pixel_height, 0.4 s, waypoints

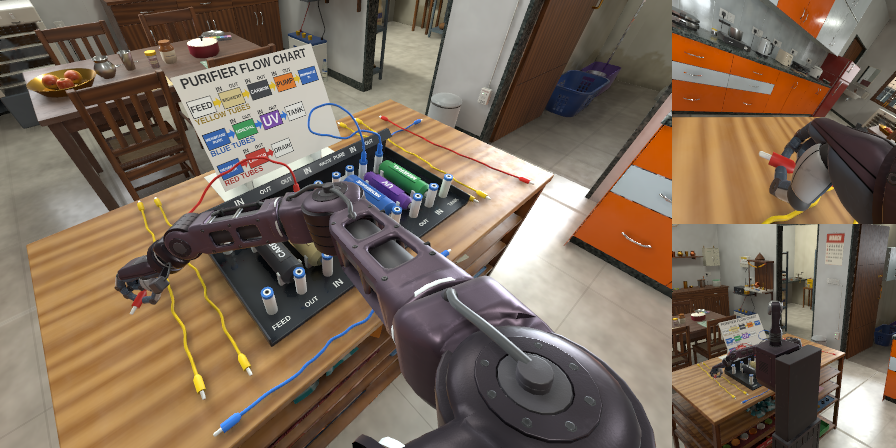R -379 535 311, -21 94 -25, -97 -17 19, 3, tips 14 28 90, 16 48 91, 5 38 52, -9 36 47, -18 35 43. Base. Head -41 46. Camera 616, 0 72 70, 100 0 0

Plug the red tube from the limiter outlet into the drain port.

R141279125539469514497t503520489i504482487m500500500r500500500l500500500 B500500500
